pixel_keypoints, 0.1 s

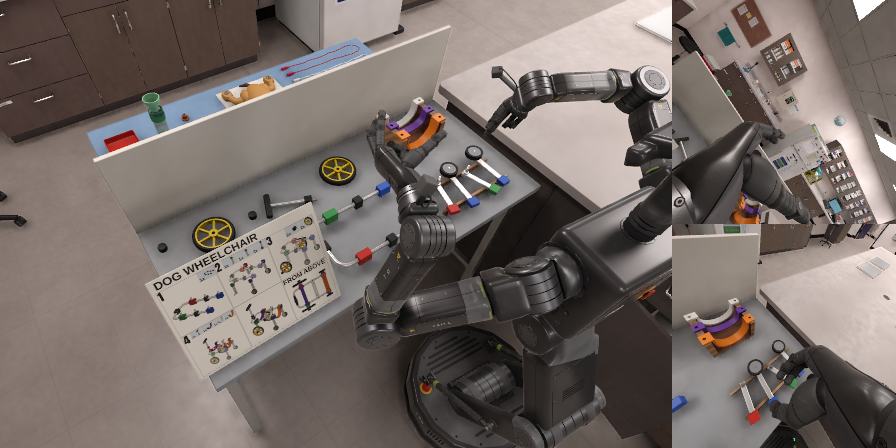R 453 -279 1260, -39 59 71, 48 -52 70, 30, tips 15 24 124, 24 69 125, 6 69 125, -10 40 67, -21 40 60. L 138 -180 794, 43 -81 39, 90 33 -29, 96, tips 15 12 123, 24 -105 124, 6 -106 125, -10 -40 66, -21 -39 59. Base. Camera 1179, 3 -59 -81

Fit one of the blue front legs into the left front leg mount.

R679316513648365512654359511t500500500i500500500m500500500r500500500l500500500 L548428500t500500500i500500500m500500500r500500501l500500500
